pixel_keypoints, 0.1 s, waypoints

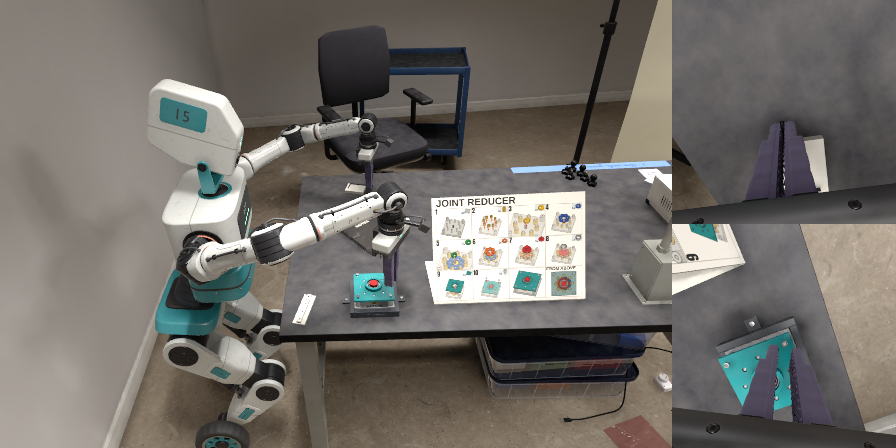R 148 147 1288, 6 81 58, -50 53 -69, 14. L 131 -155 1889, 6 82 57, -30 56 -77, 3. Base. Camera 990, -6 -82 -57

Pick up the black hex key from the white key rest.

R554528500 L530379480531422483532420479 B500500500
